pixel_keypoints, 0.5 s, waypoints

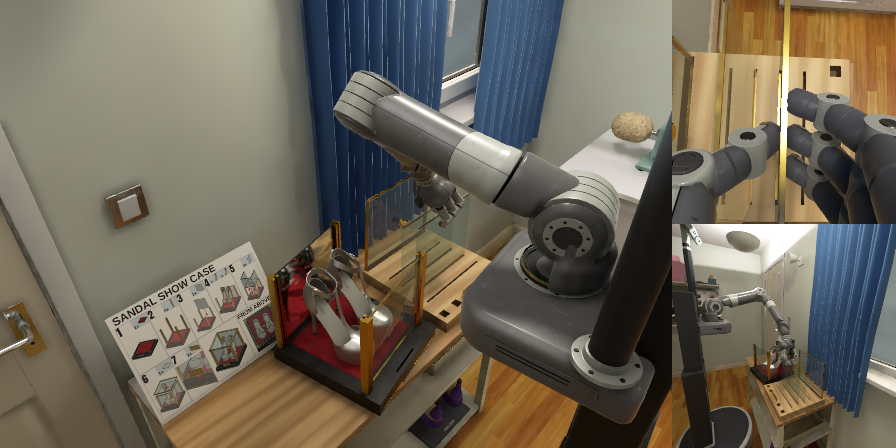R 316 -33 1484, 42 51 75, 68 37 -63, 0, tips 0 -12 175, 30 9 177, 0 9 178, -30 9 178. Base. Camera 1814, -4 -82 -57

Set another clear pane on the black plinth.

R597396450608434451613438450t500519490i500491496m500490496r500487495 B500500500
